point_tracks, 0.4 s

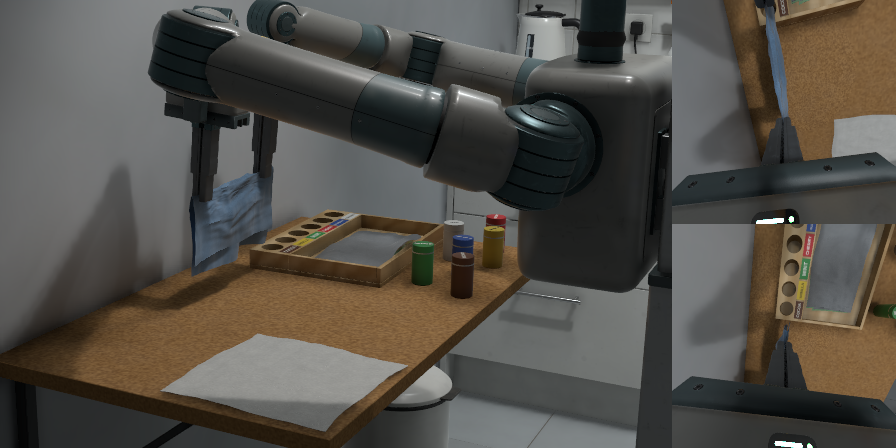R -128 -94 1949, -9 95 29, 89 21 -40, 2. L -213 -50 1787, -9 95 29, 89 21 -40, 2. Base. Camera 1365, 1 -97 -26
0: (266.4, 100.9, 1.914)
1: (255.8, 167.6, 1.953)
2: (266.8, 170.0, 1.944)
10: (205.7, 118.2, 1.752)
11: (207.4, 193.3, 1.782)
12: (195.8, 190.6, 1.791)
base: (0.000, 0.000, 0.000)

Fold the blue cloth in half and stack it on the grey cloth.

0: (297.2, 93.9, 2.015)
1: (285.1, 156.9, 2.056)
2: (296.3, 159.5, 2.047)
10: (244.4, 109.7, 1.850)
11: (243.0, 180.5, 1.883)
12: (232.8, 177.9, 1.891)
